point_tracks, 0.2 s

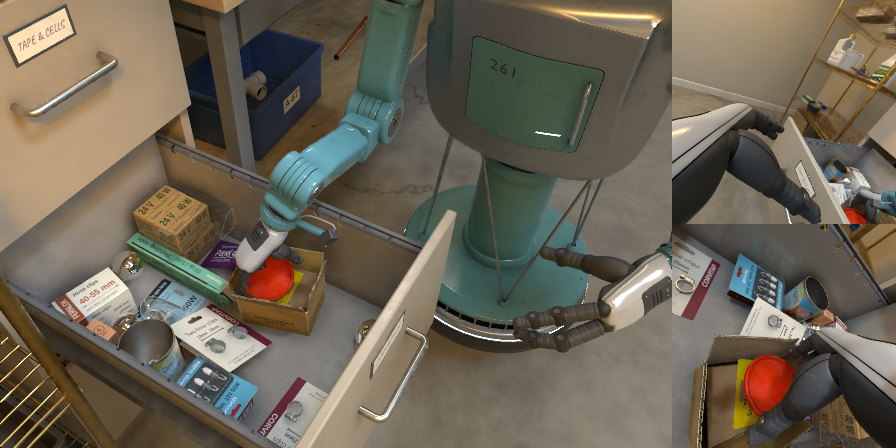R -118 89 1015, 11 49 87, -87 47 -15, 71, tips 15 -11 123, 16 105 124, 6 44 74. L 236 75 673, -81 -3 59, 46 -67 59, 96, tips 15 12 123, 21 -106 124, 4 -106 125. Camera 1335, 0 -68 -73
0: (251.5, 242.7, 0.911)
1: (290.4, 261.3, 1.022)
2: (244.7, 286.5, 1.008)
3: (0.015, -0.011, 0.123)
4: (0.016, 0.105, 0.124)
5: (0.006, 0.044, 0.074)
10: (653.5, 298.9, 0.603)
11: (548.8, 253.0, 0.708)
12: (524.0, 325.8, 0.639)
13: (0.015, 0.012, 0.123)
14: (0.021, -0.106, 0.124)
15: (0.004, -0.106, 0.125)

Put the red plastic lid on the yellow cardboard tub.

0: (251.1, 244.1, 0.912)
1: (291.0, 261.1, 1.023)
2: (245.8, 286.8, 1.011)
3: (0.015, -0.012, 0.123)
4: (0.015, 0.105, 0.124)
10: (653.6, 299.0, 0.603)
11: (548.8, 253.0, 0.708)
12: (524.0, 325.9, 0.639)
